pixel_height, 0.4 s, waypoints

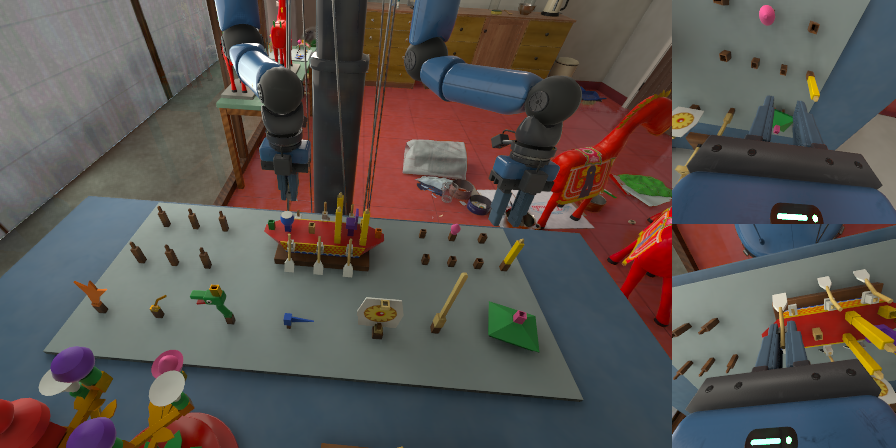R -89 420 535, -1 100 0, 100 0 -7, 11. L 358 399 446, -1 98 -21, 100 0 -3, 29. Base. Camera 560, 3 69 72, 100 -4 0

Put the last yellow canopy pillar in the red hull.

R296201111500500500496 L527229141500499500500 B500500500
